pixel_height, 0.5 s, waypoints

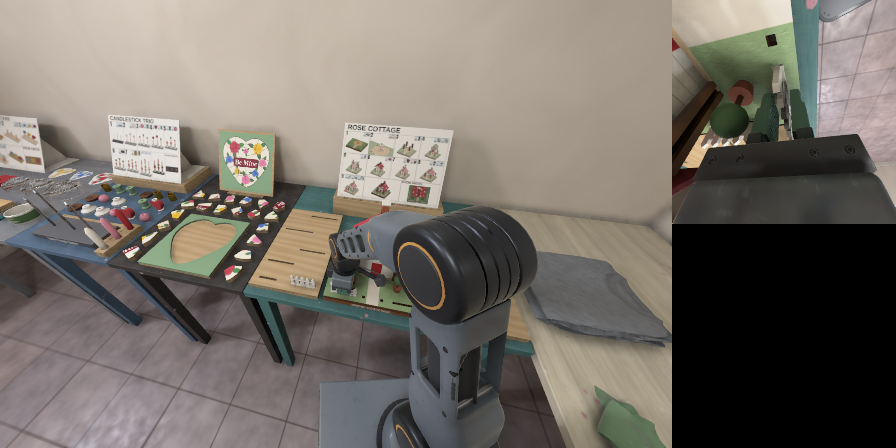R 25 589 381, 0 100 0, -22 0 -97, 18. Base. Camera 630, 0 66 75, 100 0 0

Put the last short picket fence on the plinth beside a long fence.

R341281067500500500508
